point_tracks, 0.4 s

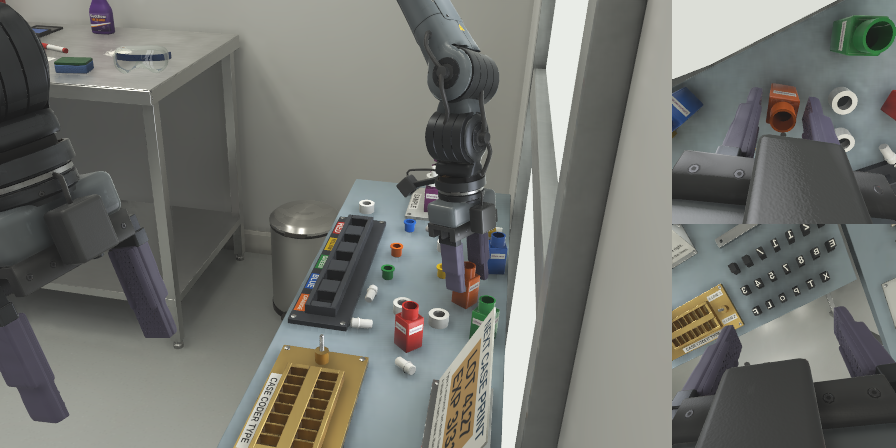R -162 94 497, 29 91 28, -49 39 -78, 94. L 190 76 1029, 13 94 32, -74 30 -60, 43. Base. Camera 586, 1 -89 -46
0: (33.4, 199.5, 0.463)
1: (159.1, 317.3, 0.541)
2: (37.2, 406.1, 0.453)
10: (460.5, 196.7, 0.990)
11: (452.3, 282.9, 1.011)
12: (479.5, 267.9, 1.048)
base: (0.000, 0.000, 0.000)

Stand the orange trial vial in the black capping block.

0: (33.4, 199.2, 0.464)
1: (159.1, 316.9, 0.542)
2: (37.3, 405.7, 0.453)
10: (459.8, 200.5, 0.994)
11: (451.7, 286.4, 1.014)
12: (478.9, 271.1, 1.051)
